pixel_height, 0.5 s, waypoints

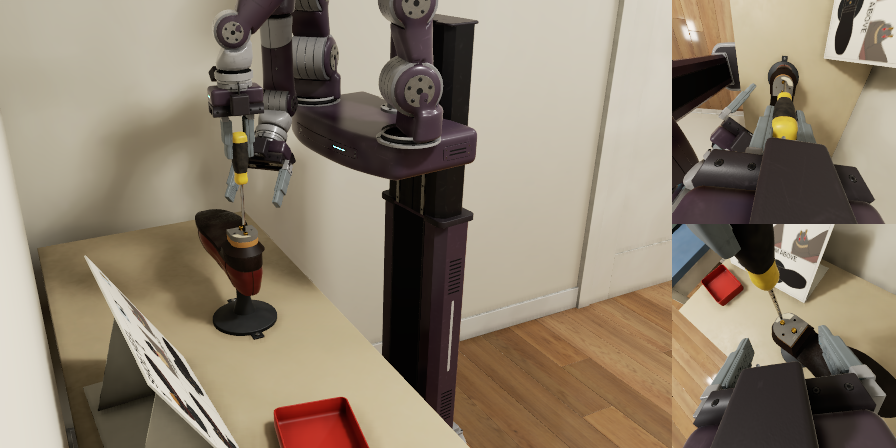R -171 518 1328, -22 71 -67, -95 0 31, 94. L -188 402 1276, 0 100 -1, -94 0 -33, 29. Base. Camera 795, 0 40 92, 100 1 0

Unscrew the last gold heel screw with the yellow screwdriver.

R253196278 L237149394501637499471 B500500500
